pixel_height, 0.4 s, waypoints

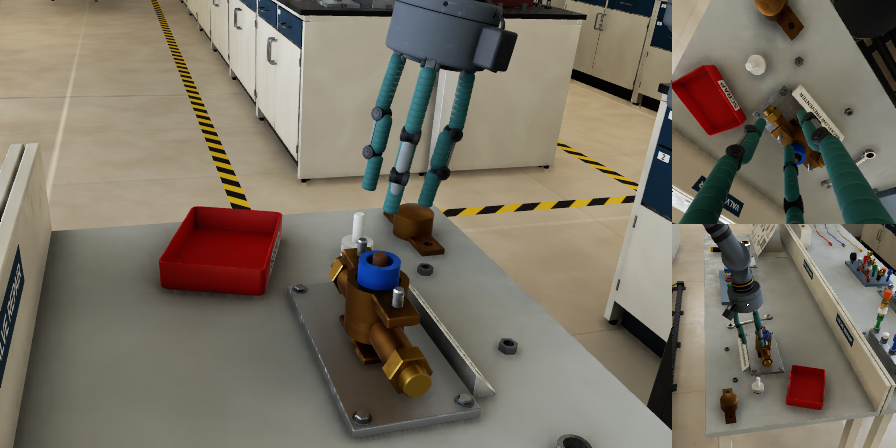R 79 259 651, -17 98 -6, 94 18 29, 56. Camera 396, 2 42 91, 100 -6 0

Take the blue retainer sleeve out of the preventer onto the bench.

R381233127507500480500
